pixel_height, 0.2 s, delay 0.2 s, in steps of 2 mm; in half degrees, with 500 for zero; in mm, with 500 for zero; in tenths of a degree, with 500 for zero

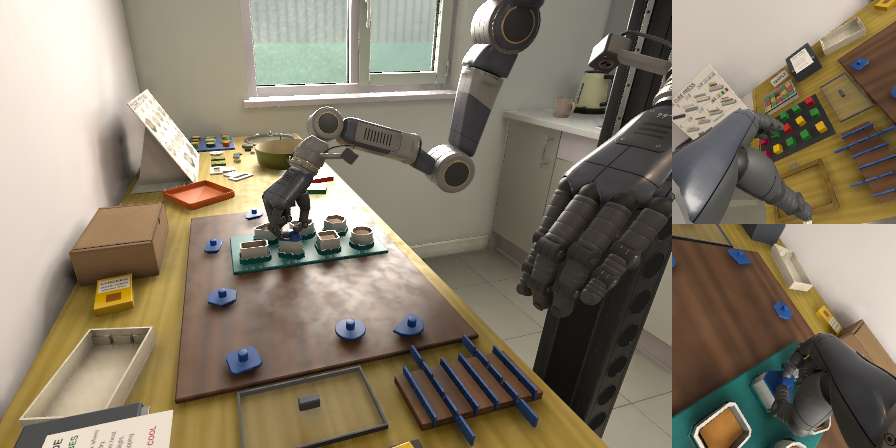R -96 360 743, 0 100 1, -72 0 -69, 3, tips 18 34 107, 19 57 108, 6 45 63, -10 43 57, -22 42 52. L 212 179 300, 0 100 0, 92 0 40, 96, tips 15 12 123, 21 -106 124, 4 -106 125, -13 -107 122, -28 -104 102. Base. Camera 1278, 0 41 91, 100 1 0

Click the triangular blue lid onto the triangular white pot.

R289237457500500500499t500500500i500500500m500500500r500500500l500500500 L584270549500500500500 B500500500
